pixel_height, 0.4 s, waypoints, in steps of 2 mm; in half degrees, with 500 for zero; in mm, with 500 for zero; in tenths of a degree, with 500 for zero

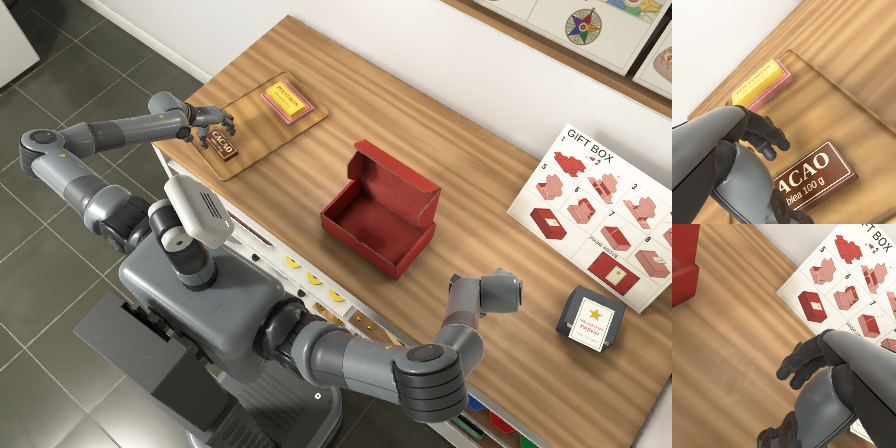R 313 1256 478, -10 98 -14, 58 17 80, 55, tips 17 11 124, 27 82 125, 6 83 124, -16 82 121. L -393 1377 1048, 0 100 0, -78 0 -62, 71, tips 17 -3 124, 28 -90 125, 6 -90 125, -16 -90 121. Base. Camera 2245, -3 88 48, 100 3 0

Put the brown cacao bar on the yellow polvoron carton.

R489300495500499500499t500500500i500500500m500500500r500500500 L219142421500499500500t500500500i500500500m500500500r500500500 B500500500
